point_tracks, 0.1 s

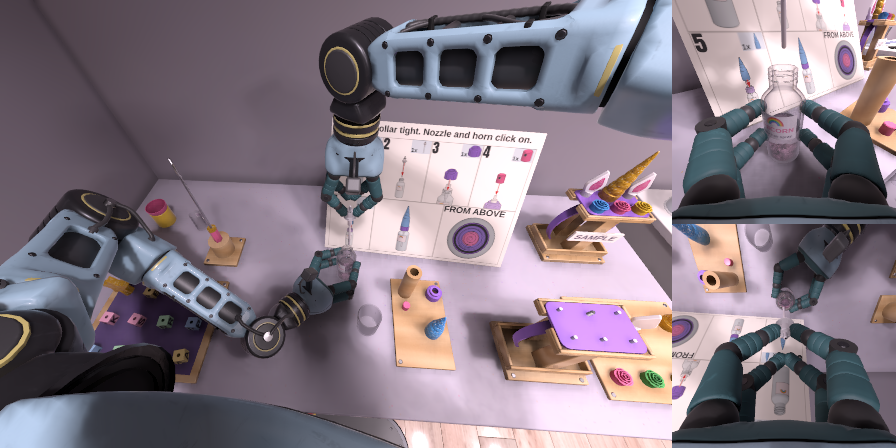R 27 -38 456, 0 62 79, -100 -5 4, 6, tips 19 -10 130, 19 12 131, -19 6 130, -19 -4 130. L 22 89 581, 68 -48 56, 73 54 -42, 33, tips 19 24 131, 19 -26 131, -19 -26 131, -19 25 131. Base. Head 17 52. Camera 559, 0 -62 -79
0: (354.1, 141.3, 0.362)
1: (357.9, 201.3, 0.456)
2: (342.9, 200.6, 0.457)
3: (0.019, -0.010, 0.130)
4: (0.019, 0.012, 0.131)
5: (-0.019, 0.006, 0.130)
6: (-0.019, -0.004, 0.130)
10: (304.4, 298.3, 0.514)
11: (354.0, 271.0, 0.570)
12: (335.9, 256.4, 0.592)
13: (0.019, 0.024, 0.131)
14: (0.019, -0.026, 0.131)
15: (-0.019, -0.026, 0.131)
16: (-0.019, 0.025, 0.131)
base: (0.000, 0.000, 0.000)
head: (0.295, 0.905)

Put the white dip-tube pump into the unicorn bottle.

0: (352.5, 149.2, 0.371)
1: (354.8, 206.4, 0.465)
2: (343.4, 205.9, 0.466)
3: (0.019, 0.006, 0.123)
4: (0.019, -0.012, 0.118)
5: (-0.019, -0.015, 0.118)
6: (-0.019, 0.018, 0.117)
10: (304.4, 298.3, 0.515)
11: (351.2, 269.0, 0.575)
12: (338.3, 258.5, 0.591)
13: (0.019, 0.003, 0.123)
14: (0.019, 0.007, 0.117)
15: (-0.019, 0.006, 0.117)
16: (-0.019, -0.006, 0.117)
